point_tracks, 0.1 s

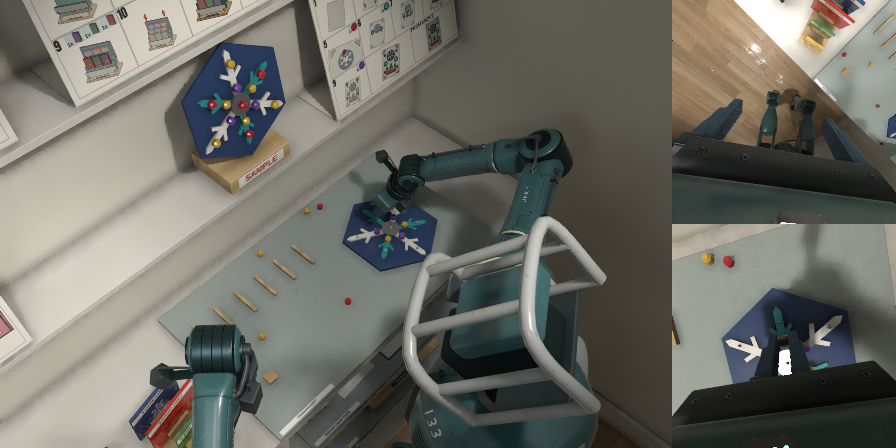R 111 -36 1700, -27 38 89, 70 -56 45, 15. L -147 288 1015, 1 64 77, 27 -75 61, 110. Base. Camera 1354, -1 -64 -77
0: (397.4, 187.8, 1.594)
1: (375.5, 212.3, 1.692)
2: (385.0, 204.5, 1.708)
10: (224.2, 381.7, 0.922)
11: (250.0, 379.9, 1.055)
12: (218.6, 461.4, 0.975)
base: (0.000, 0.000, 0.000)

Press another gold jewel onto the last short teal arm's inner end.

0: (397.0, 190.2, 1.595)
1: (377.2, 213.6, 1.696)
2: (382.6, 208.9, 1.705)
10: (224.1, 381.6, 0.922)
11: (249.9, 379.9, 1.055)
12: (218.5, 461.4, 0.975)
